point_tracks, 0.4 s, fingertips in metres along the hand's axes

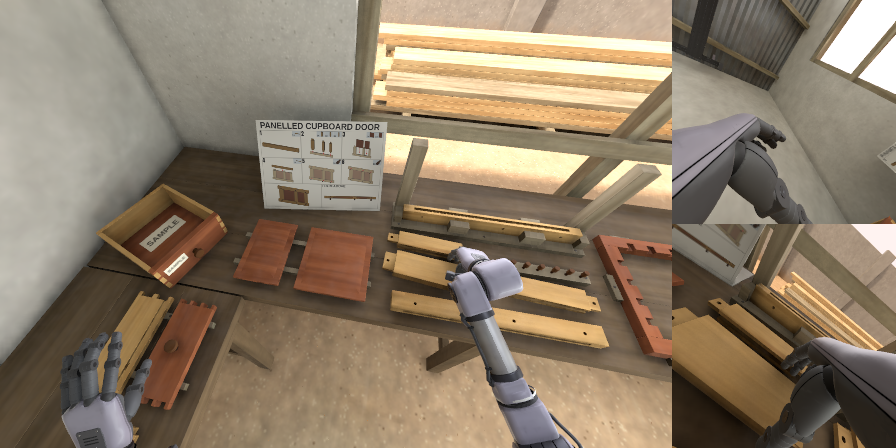R 344 143 769, 0 59 81, 23 -79 57, 90, tips 15 -5 125, 25 99 125, 5 99 126, -15 100 122, -39 97 106. L -372 234 475, -21 -67 71, 4 72 69, 96, tips 15 12 123, 26 -105 124, 5 -106 125, -16 -106 122, -40 -102 103. Base. Head -12 54. Camera 752, 0 -59 -81
0: (470.7, 251.6, 0.672)
1: (454.1, 289.8, 0.738)
2: (453.0, 256.0, 0.800)
3 thumb: (0.015, -0.005, 0.125)
4 index: (0.025, 0.099, 0.125)
5 middle: (0.005, 0.099, 0.126)
6 ring: (-0.015, 0.100, 0.122)
7 little: (-0.039, 0.097, 0.106)
10: (99.5, 436.5, 0.390)
11: (145.1, 364.5, 0.515)
12: (107.5, 339.8, 0.435)
13 thumb: (0.015, 0.012, 0.123)
14 index: (0.026, -0.105, 0.124)
15 middle: (0.005, -0.106, 0.125)
16 ring: (-0.016, -0.106, 0.122)
17 little: (-0.040, -0.102, 0.103)
base: (0.000, 0.000, 0.000)
head: (-0.208, 0.941)

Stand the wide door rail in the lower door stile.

0: (462.4, 244.8, 0.666)
1: (445.4, 283.6, 0.732)
2: (446.7, 250.3, 0.794)
3 thumb: (0.015, -0.006, 0.125)
6 ring: (-0.016, 0.099, 0.122)
10: (99.0, 436.5, 0.390)
11: (144.7, 364.4, 0.515)
12: (107.1, 339.8, 0.435)
